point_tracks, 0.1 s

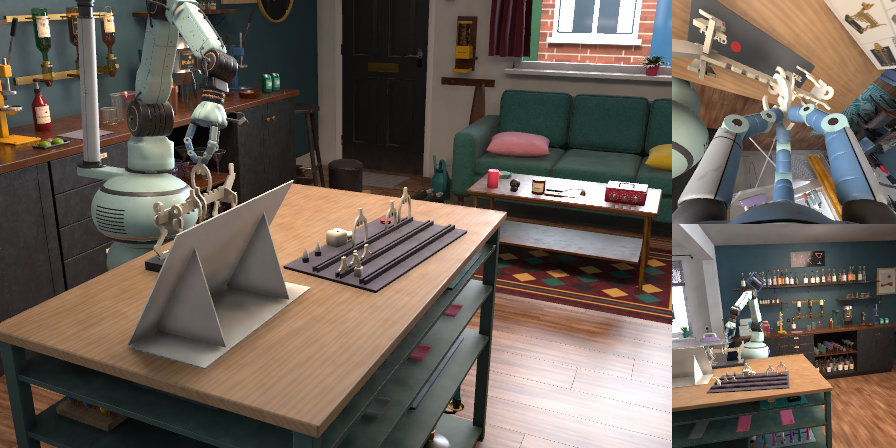R -355 -174 1843, -18 98 -3, -41 -10 -91, 9, tips 0 -10 146, 12 6 146, -13 7 146. Base. Camera 683, 0 -95 -32
0: (209.3, 113.2, 1.846)
1: (204.3, 158.6, 1.856)
2: (197.9, 156.6, 1.830)
3: (0.000, -0.010, 0.146)
4: (0.012, 0.006, 0.146)
5: (-0.013, 0.007, 0.146)
base: (0.000, 0.000, 0.000)

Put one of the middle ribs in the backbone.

0: (209.0, 115.4, 1.849)
1: (203.5, 160.5, 1.854)
2: (199.0, 159.1, 1.836)
3: (0.000, -0.009, 0.147)
4: (0.004, 0.005, 0.143)
5: (-0.005, 0.005, 0.143)
